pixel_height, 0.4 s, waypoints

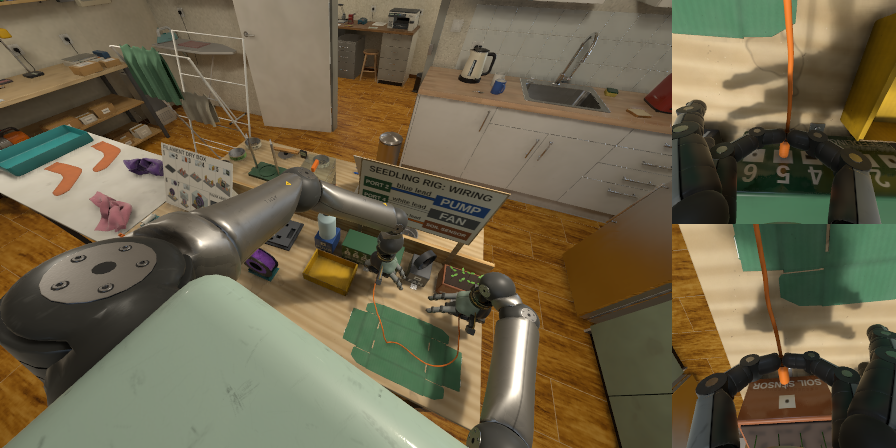R 409 779 238, 0 100 0, -91 0 41, 1, tips 0 -13 129, 23 93 136, 0 6 131, -23 93 136. L 165 786 396, 1 100 4, -91 -1 40, 0, tips 0 12 130, 23 -89 139, 0 -6 132, -23 -89 139. Base. Camera 837, 0 77 63, 100 0 0

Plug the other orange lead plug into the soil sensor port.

R457315057500500500499t500504498i500500501m500494497r500500501 L379270051502499499499t500492495i500501501m500513491r500502501 B500500500
